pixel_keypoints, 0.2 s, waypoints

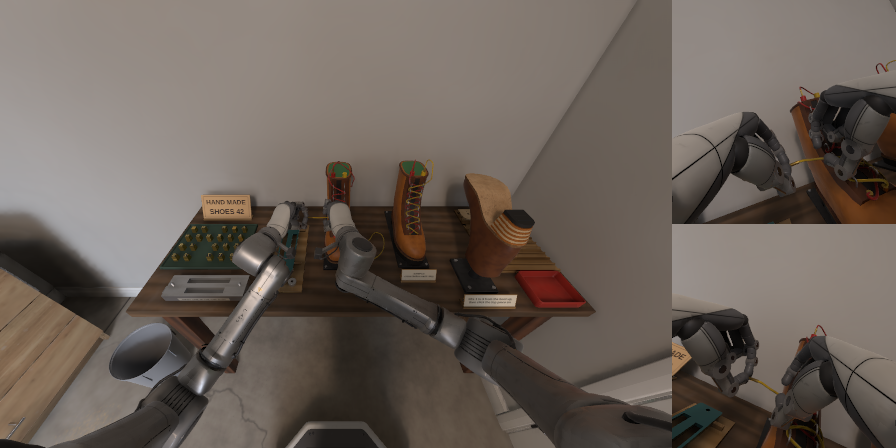R -35 -22 728, -34 5 94, -1 -100 5, 5, tips 17 35 122, 18 67 124, 7 47 80, -11 43 71. L -97 -22 732, 47 4 88, 1 100 -5, 0, tips 19 -44 123, 20 -57 124, 7 -49 69, -11 -47 61. Base. Head 0 42. Camera 616, 0 -74 -67

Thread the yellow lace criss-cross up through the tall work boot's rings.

R501483504488492503488485503t500500500i499500500m500500500r500500500 L445484500469495500469482500t501493497i501505498m500500500r500500500 B500500500
